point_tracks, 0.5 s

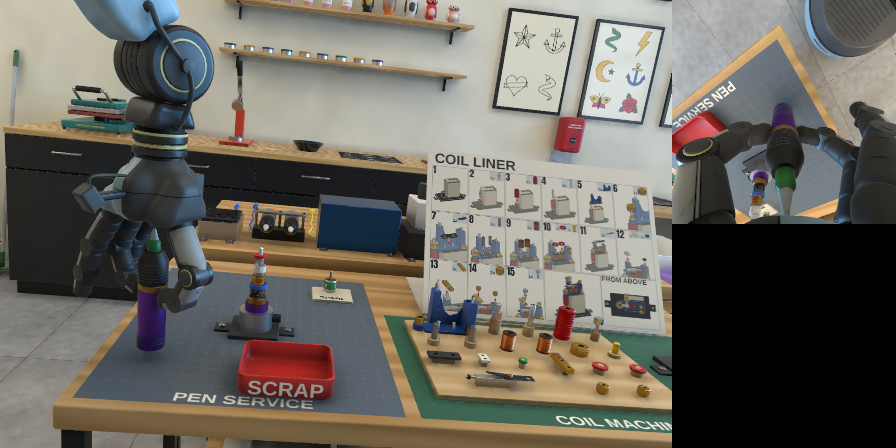R -223 92 645, -13 96 24, -83 -24 50, 26, tips 0 -26 157, 30 94 176, 0 23 159, -30 94 176. Base. Camera 334, 11 -97 -22
0: (156.4, 202.5, 0.617)
1: (164.6, 304.4, 0.634)
2: (139.3, 292.7, 0.657)
3: (0.000, -0.026, 0.157)
4: (0.030, 0.094, 0.176)
5: (0.000, 0.023, 0.159)
6: (-0.030, 0.094, 0.176)
base: (0.000, 0.000, 0.000)

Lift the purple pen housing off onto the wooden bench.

0: (155.4, 216.5, 0.619)
1: (163.9, 317.5, 0.637)
2: (138.9, 305.7, 0.659)
3: (0.000, -0.027, 0.157)
5: (0.000, 0.023, 0.160)
